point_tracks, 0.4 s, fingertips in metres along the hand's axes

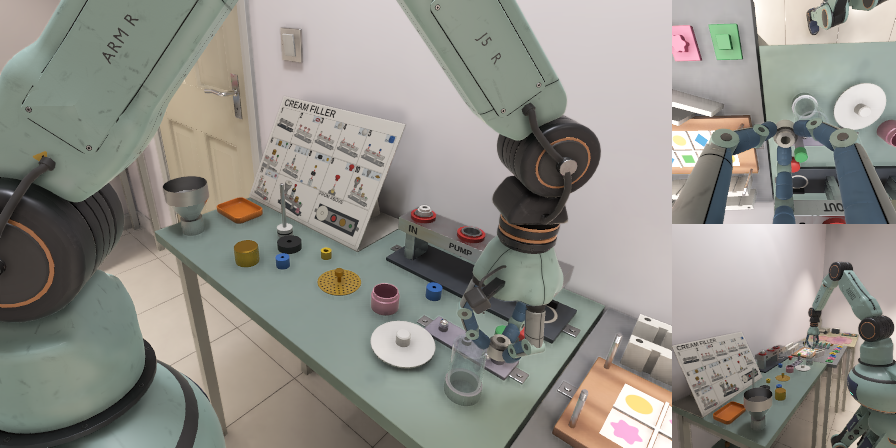R 210 149 539, 2 88 47, -22 -46 86, 22, tips 0 -18 146, 18 10 146, -16 10 146. Base. Camera 519, 0 -88 -48
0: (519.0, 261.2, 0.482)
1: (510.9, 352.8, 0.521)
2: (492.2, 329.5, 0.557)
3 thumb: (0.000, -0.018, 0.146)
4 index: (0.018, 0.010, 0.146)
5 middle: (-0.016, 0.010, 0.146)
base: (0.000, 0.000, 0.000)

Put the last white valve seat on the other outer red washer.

0: (535.8, 205.2, 0.545)
1: (523.9, 287.4, 0.590)
2: (512.4, 276.2, 0.614)
3 thumb: (0.000, -0.009, 0.142)
4 index: (0.007, 0.003, 0.141)
5 middle: (-0.006, 0.003, 0.141)
